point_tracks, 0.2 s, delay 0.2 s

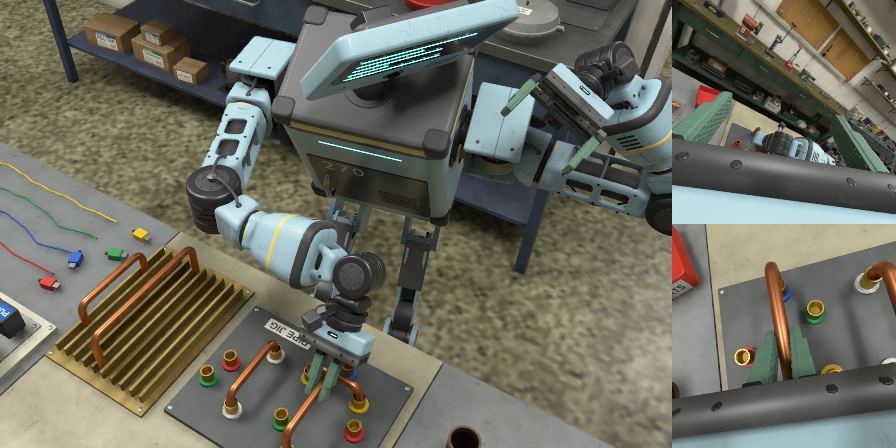R -30 274 1117, -33 93 17, -85 -37 38, 14. L 295 -127 981, -64 59 -49, -71 -70 9, 110. Base. Camera 1064, 1 -71 -71
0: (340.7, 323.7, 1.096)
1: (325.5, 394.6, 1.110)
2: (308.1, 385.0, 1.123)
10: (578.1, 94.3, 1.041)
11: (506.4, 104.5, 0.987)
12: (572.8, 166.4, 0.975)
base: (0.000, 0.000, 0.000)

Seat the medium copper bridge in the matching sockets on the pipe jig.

0: (340.0, 323.9, 1.095)
1: (330.1, 397.3, 1.108)
2: (302.5, 382.0, 1.128)
10: (578.2, 94.0, 1.041)
11: (506.5, 104.1, 0.987)
12: (572.9, 166.1, 0.975)
